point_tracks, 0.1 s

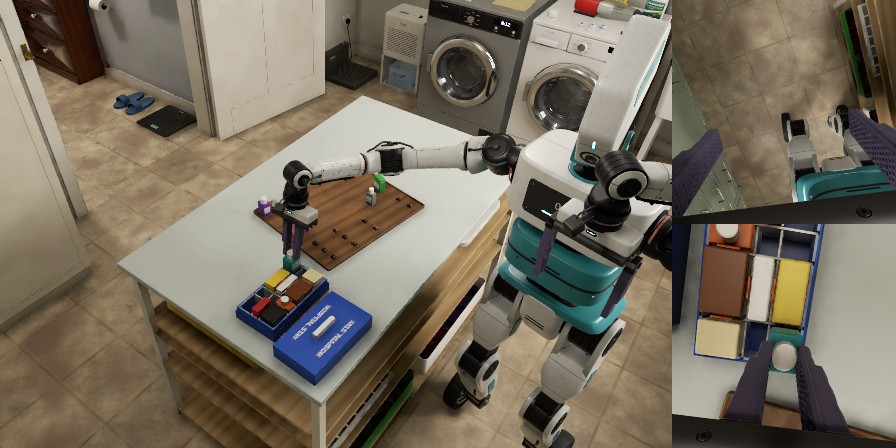R -128 82 1642, -10 82 57, -80 -41 44, 24. L 436 118 1049, -1 75 66, -67 -50 55, 128. Base. Camera 1259, 1 -75 -66
0: (293.2, 217.0, 1.574)
1: (296.5, 254.6, 1.632)
2: (284.8, 248.0, 1.651)
10: (591.8, 239.4, 0.970)
11: (536.6, 265.4, 1.090)
12: (609.1, 310.1, 1.009)
base: (0.000, 0.000, 0.000)

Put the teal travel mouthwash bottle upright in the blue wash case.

0: (293.2, 218.7, 1.578)
1: (293.3, 254.3, 1.641)
2: (288.0, 251.3, 1.650)
10: (591.9, 239.3, 0.970)
11: (536.7, 265.4, 1.090)
12: (609.2, 310.1, 1.009)
